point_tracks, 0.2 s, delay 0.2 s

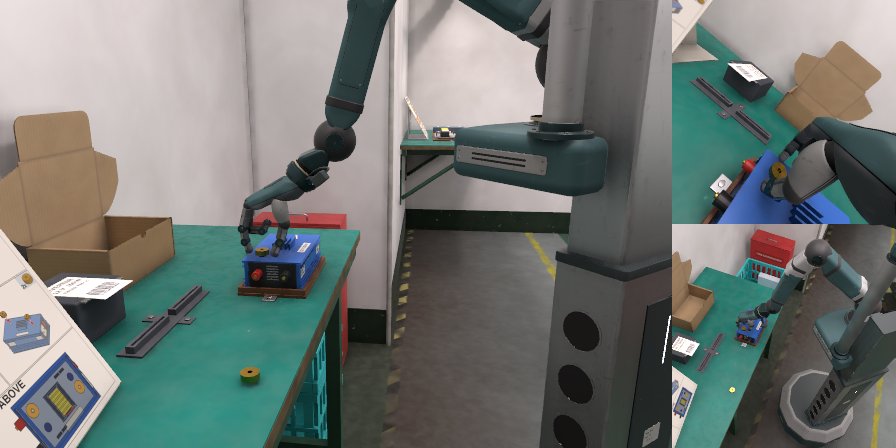R -136 43 990, -10 98 17, -99 -12 10, 20, tips 19 22 125, 15 70 126, 6 43 74. Base. Camera 376, -1 -97 -26
0: (265.9, 181.4, 0.969)
1: (271.4, 247.5, 0.988)
2: (250.2, 244.9, 0.992)
3: (0.019, 0.022, 0.125)
4: (0.015, 0.070, 0.126)
5: (0.006, 0.043, 0.074)
base: (0.000, 0.000, 0.000)

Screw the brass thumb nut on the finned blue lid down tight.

0: (265.7, 187.3, 0.936)
1: (271.4, 246.7, 0.995)
2: (250.4, 247.3, 0.983)
3: (0.013, 0.023, 0.125)
4: (0.016, 0.070, 0.126)
